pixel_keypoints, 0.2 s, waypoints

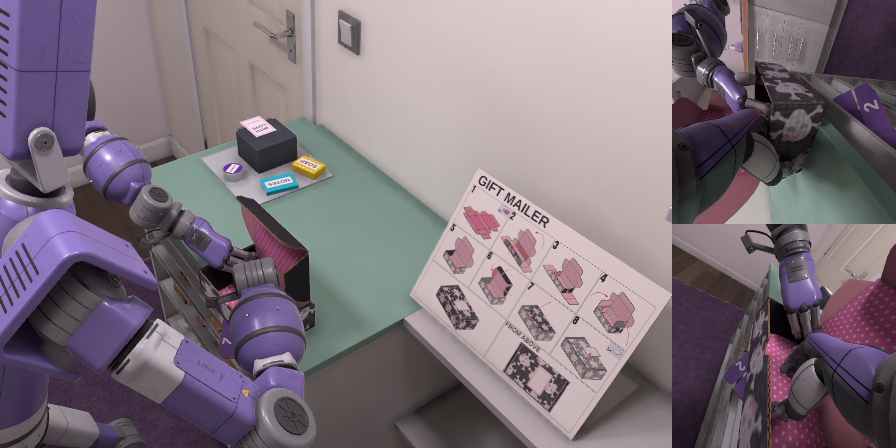R -159 178 1353, 6 75 65, -20 -63 75, 46, tips 15 16 124, 21 77 125, 4 77 126, -13 78 122. L -199 79 1444, 60 24 77, -59 -52 62, 12, tips 18 -38 122, 21 -66 124, 4 -63 125, -12 -62 121. Base. Camera 1817, 1 -77 -64

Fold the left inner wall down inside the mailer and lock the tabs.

R412576505422660502419621506t503497501i499500500m500500500r500500500 L367542497404553499413567496t500500500i500499500m500499500r500499500 B500500500
